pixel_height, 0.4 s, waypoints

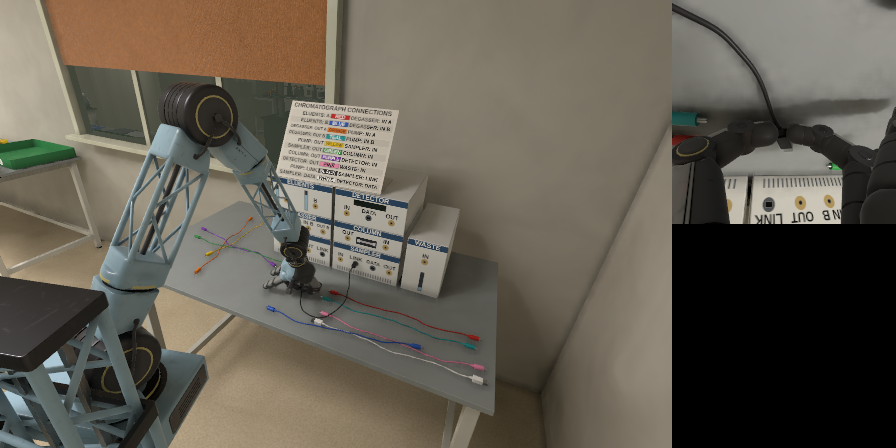R -100 759 975, 1 93 38, -96 -9 26, 8, tips 0 -18 158, 30 121 161, 0 13 160, -30 118 163. Base. Camera 774, 2 45 89, 100 -4 0

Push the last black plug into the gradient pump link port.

R299281045500499500492t500508496i500488509m500486492r500491507 B499500500
